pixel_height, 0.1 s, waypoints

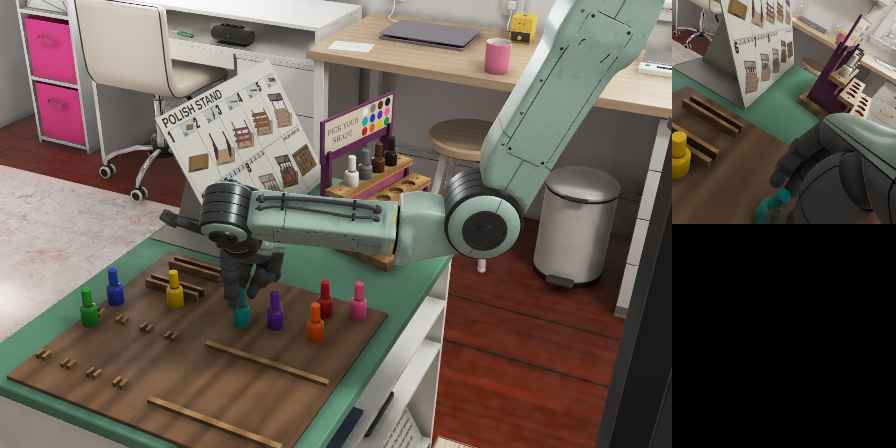R -140 732 1088, -16 99 7, 40 0 92, 22, tips 19 36 149, 31 77 150, 9 77 150, -13 48 80. Base. Camera 803, 1 48 88, 100 -2 0

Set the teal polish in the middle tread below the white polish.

R240292072500500500491t500506500i500494500m500495500r500500499 B500500500
